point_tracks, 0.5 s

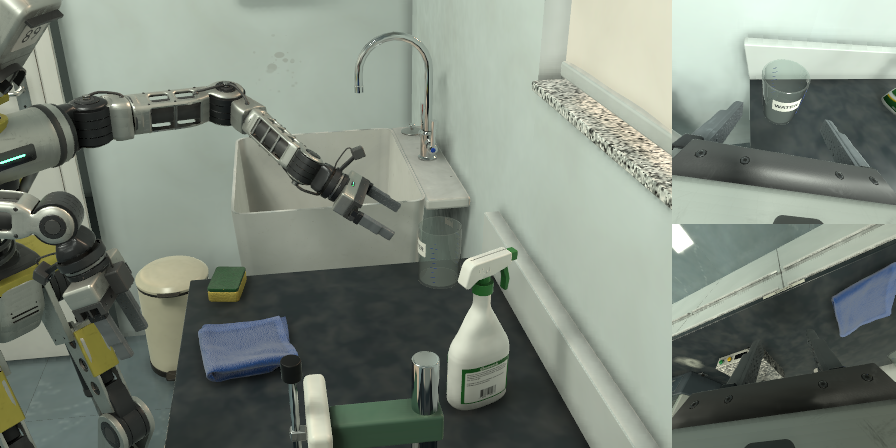R -303 166 1113, 38 84 39, 7 -45 89, 60. L 114 -10 1562, 85 51 11, -18 49 -85, 109. Camera 829, -4 -89 -45
0: (89.3, 269.4, 1.066)
1: (121.5, 351.7, 1.077)
2: (138.6, 320.0, 1.149)
10: (340.7, 188.2, 1.549)
11: (386.0, 233.6, 1.507)
12: (393.4, 203.6, 1.617)

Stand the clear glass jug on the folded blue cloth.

0: (89.4, 269.6, 1.066)
1: (121.6, 351.9, 1.078)
2: (138.7, 320.2, 1.149)
10: (354.2, 190.0, 1.553)
11: (401.3, 233.2, 1.509)
12: (405.8, 205.8, 1.622)
